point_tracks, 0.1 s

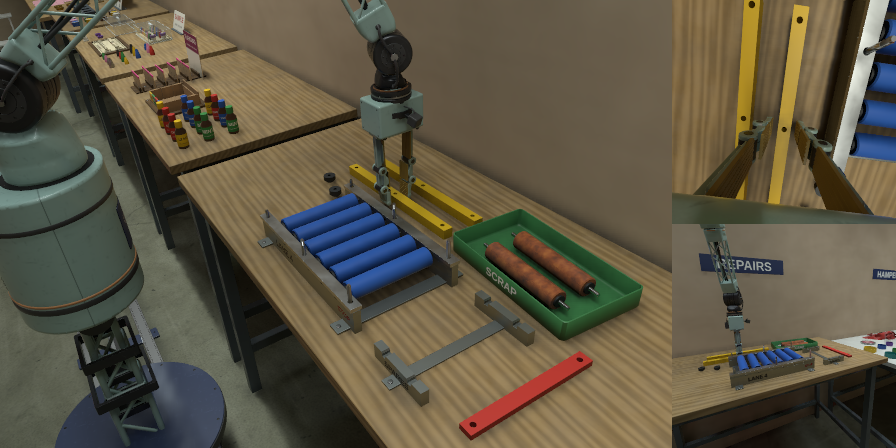R 144 -82 1376, 9 84 54, -87 34 -37, 43. Base. Camera 715, -10 -84 -54
0: (392.6, 144.0, 1.312)
1: (405.3, 185.2, 1.388)
2: (383.7, 193.4, 1.364)
base: (0.000, 0.000, 0.000)

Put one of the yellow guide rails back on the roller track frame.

0: (392.5, 144.0, 1.312)
1: (398.5, 187.7, 1.380)
2: (390.6, 190.8, 1.372)
